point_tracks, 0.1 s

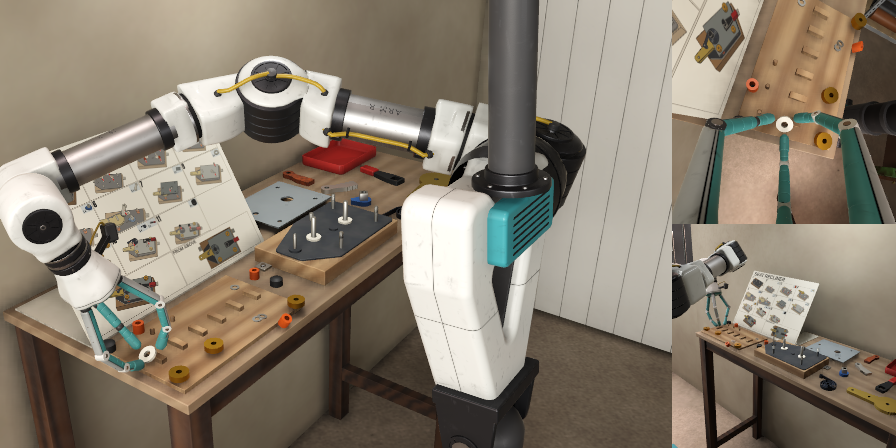R -284 186 1159, 30 69 66, 70 31 -64, 33, tips 0 -23 199, 20 12 199, -19 11 199. Base. Camera 708, 1 -90 -44
0: (102.6, 298.3, 1.079)
1: (133.3, 341.5, 1.176)
2: (152.7, 356.4, 1.142)
3: (0.000, -0.023, 0.199)
4: (0.020, 0.012, 0.199)
5: (-0.019, 0.011, 0.199)
base: (0.000, 0.000, 0.000)

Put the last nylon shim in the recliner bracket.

0: (102.8, 298.8, 1.080)
1: (134.8, 342.8, 1.174)
2: (151.6, 355.7, 1.145)
3: (0.000, -0.018, 0.199)
4: (0.016, 0.009, 0.199)
5: (-0.017, 0.009, 0.200)
